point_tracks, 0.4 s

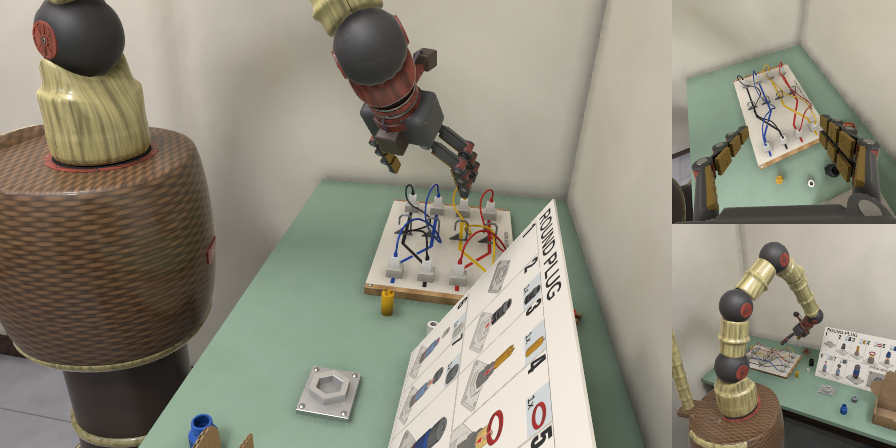R 142 -76 850, 38 43 82, 82 25 -51, 110. Camera 531, 0 -89 -45
0: (407.4, 127.4, 0.751)
1: (391.3, 164.0, 0.883)
2: (469.4, 181.9, 0.816)

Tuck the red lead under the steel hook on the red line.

0: (383.8, 125.4, 0.743)
1: (369.6, 160.5, 0.882)
2: (457.2, 183.6, 0.798)
